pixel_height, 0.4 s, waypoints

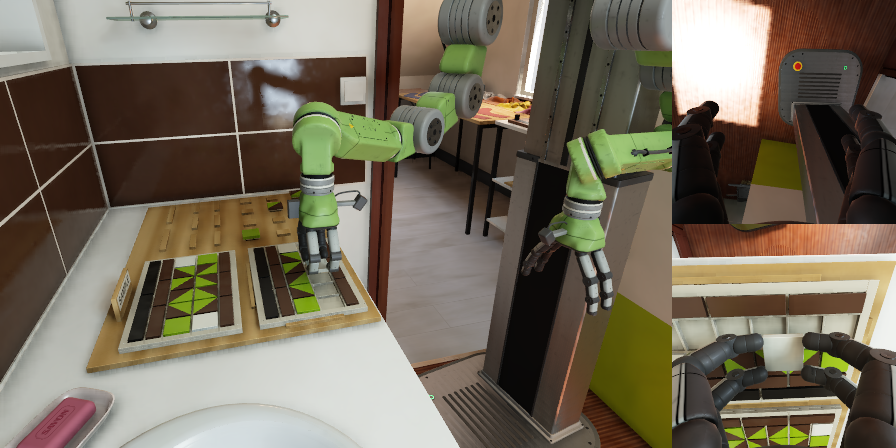R -41 401 699, -3 100 -4, 25 -3 -97, 34, tips 18 -25 130, 18 24 130, -18 24 130, -18 -25 130. L 429 450 699, 0 100 0, -41 0 91, 126, tips 18 74 147, 18 -74 147, -18 -74 147, -18 74 147. Base. Camera 456, -1 41 91, 100 2 0

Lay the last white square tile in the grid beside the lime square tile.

R329293037498500501485t500504498i500494498m500494498r500506498 L563284006500500500500 B500500500
